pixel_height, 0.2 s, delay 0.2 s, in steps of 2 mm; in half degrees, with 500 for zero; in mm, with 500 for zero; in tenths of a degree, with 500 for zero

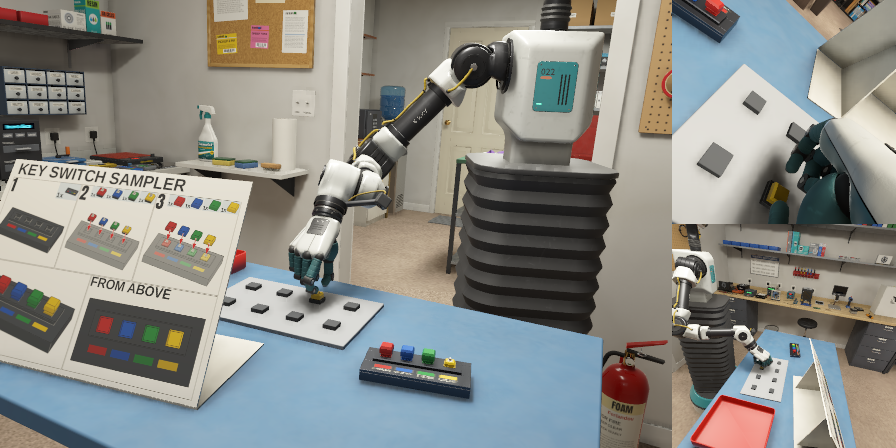R -16 354 926, 0 100 0, -40 0 -92, 16, tips 17 25 106, 17 69 107, 7 44 74, -10 40 66, -22 39 59. Base. Camera 1234, 1 23 97, 100 -4 0

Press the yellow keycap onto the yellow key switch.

R316294436500500500501t500500500i500501500m500500499r500500500l500500500
